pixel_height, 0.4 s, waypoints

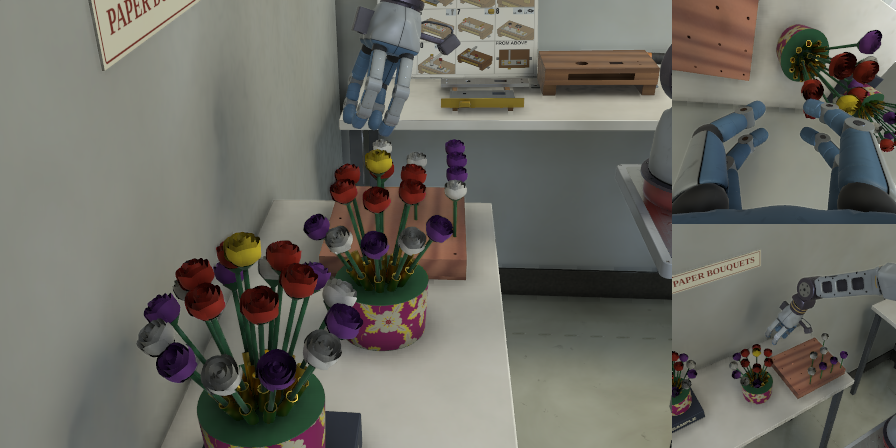R 26 349 957, -31 91 -29, 20 -23 -95, 42, tips 18 -28 146, 18 30 147, -18 27 147, -18 -28 146. Camera 575, -2 47 88, 100 5 0

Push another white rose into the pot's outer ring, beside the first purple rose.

R386107216510531500499t500499500i500499500m500500500r500500500
